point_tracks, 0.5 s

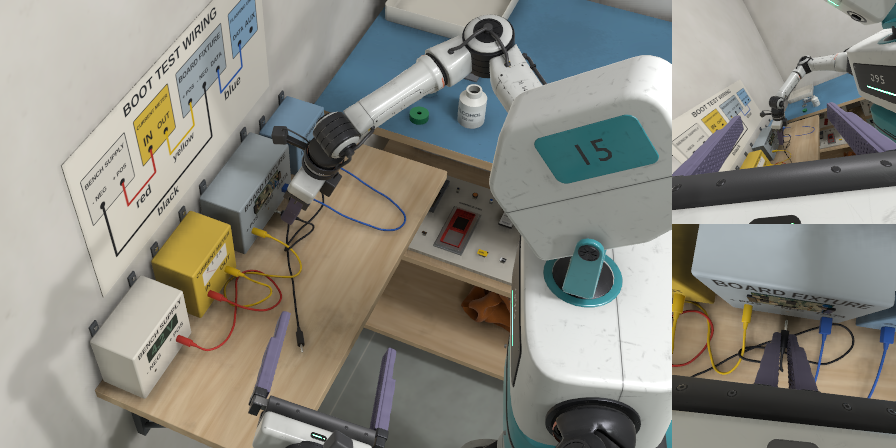R -83 -20 1852, -32 49 81, 43 -69 59, 11. L 0 147 1231, 17 -70 70, 93 34 11, 128. Camera 1427, -1 -66 -75
0: (309.8, 178.2, 1.755)
1: (286.5, 217.9, 1.843)
2: (294.0, 206.5, 1.861)
10: (316.5, 423.0, 1.147)
11: (390.2, 361.1, 1.239)
12: (278.3, 322.2, 1.223)

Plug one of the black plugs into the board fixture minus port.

0: (303.7, 176.4, 1.758)
1: (282.1, 213.9, 1.850)
2: (287.1, 206.6, 1.861)
10: (316.6, 423.0, 1.147)
11: (390.2, 361.1, 1.239)
12: (278.4, 322.2, 1.223)
